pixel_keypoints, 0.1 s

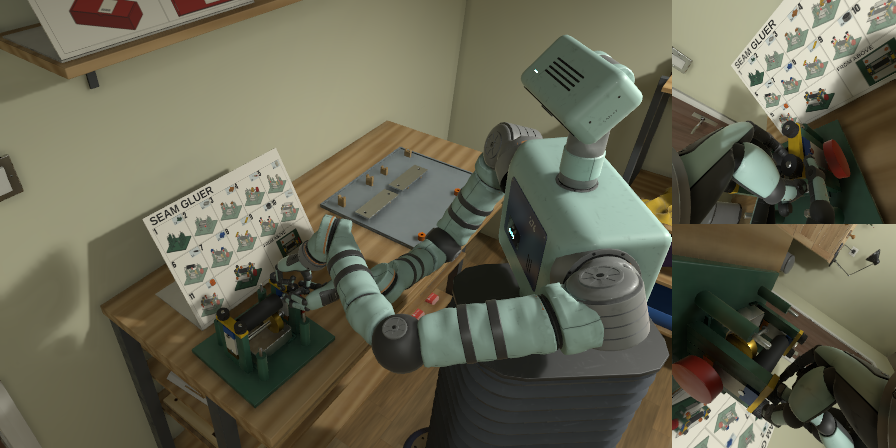R -92 146 1192, -72 -20 67, -67 45 -59, 23, tips 13 15 104, 13 64 105, 6 37 60. L -94 142 1190, 0 79 61, 97 15 -20, 21, tips 14 -16 104, 12 -63 105, 5 -36 61. Base. Camera 992, 0 -79 -61

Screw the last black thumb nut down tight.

R501613510463589500453603501t500500500i500499500m500500501 L454531500464595502449593498t500500500i500500500m500500500 B500500500
